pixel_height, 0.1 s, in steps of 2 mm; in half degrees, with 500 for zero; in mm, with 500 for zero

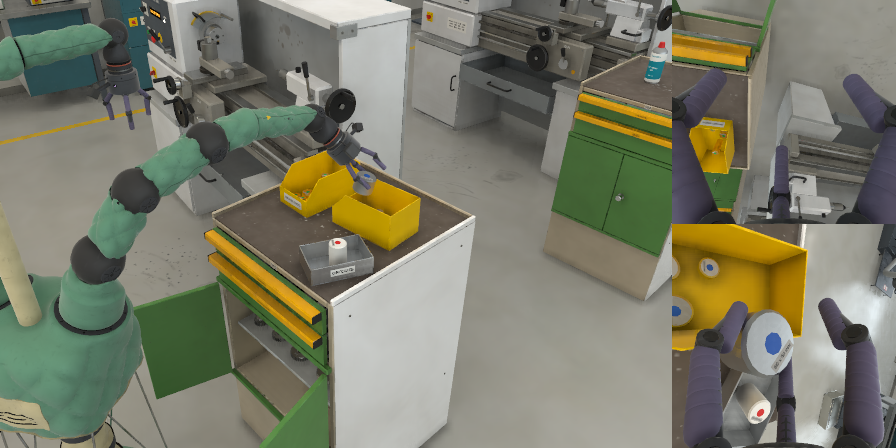R 95 824 1491, 68 73 1, 73 -68 1, 69. L -582 677 1552, 0 100 0, -98 0 19, 102. Camera 1707, -1 55 83, 100 1 0

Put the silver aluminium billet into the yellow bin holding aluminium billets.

R383175436500511497460 L130120515500500500500
